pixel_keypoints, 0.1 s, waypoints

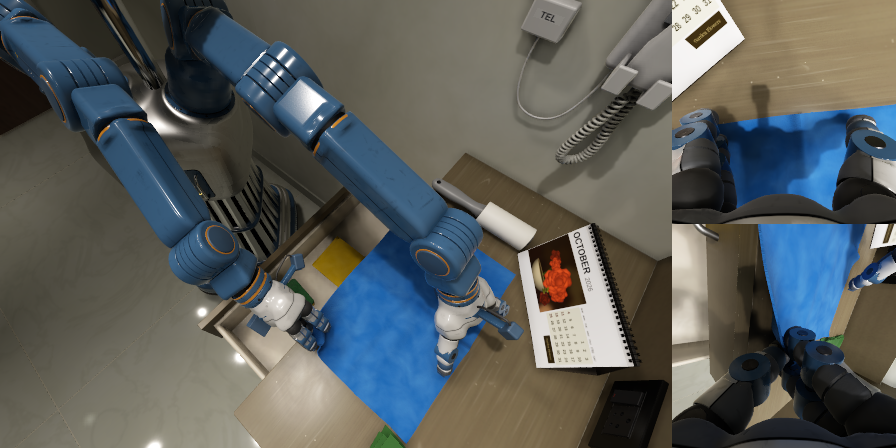R -43 179 518, 65 64 42, 58 -6 -81, 0, tips 0 -5 116, 16 9 120, -20 4 118. L 226 184 517, 39 73 56, -72 62 -31, 115, tips 0 72 115, 15 -71 117, -15 -71 118. Camera 1420, -2 -48 -88

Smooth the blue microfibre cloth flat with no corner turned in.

R421598500t500513491i499487493m505492496 L620596513609702514652619510t500501500i500501500m500500500
